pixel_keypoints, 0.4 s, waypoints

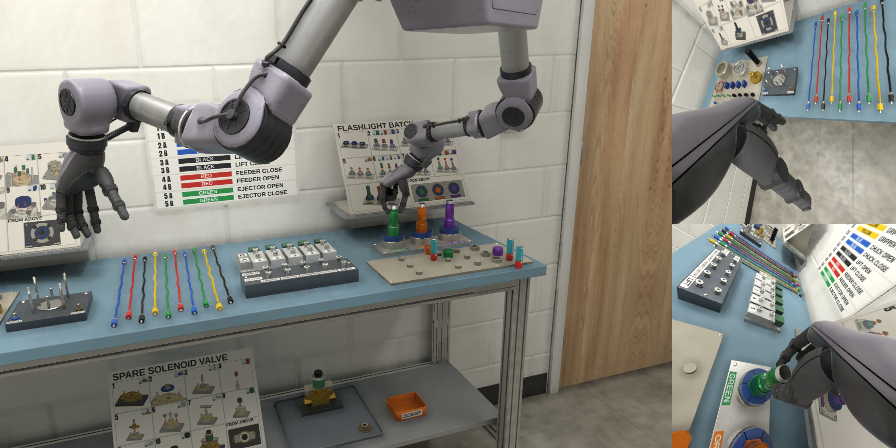R 173 -44 1629, 4 96 27, -99 1 10, 10, tips 14 28 124, 22 64 125, 5 43 65, -12 42 57, -27 38 52. L -422 -4 1002, 35 93 8, 76 -24 -60, 96, tips 15 12 123, 26 -105 124, 5 -106 125, -16 -106 122, -40 -102 103. Base. Camera 1402, -3 -96 -28

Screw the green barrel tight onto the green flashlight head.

R558419498559479495555477503t502509498i499490498m500501498r500500500l500500500 L247403500288484500256506500 B500500500
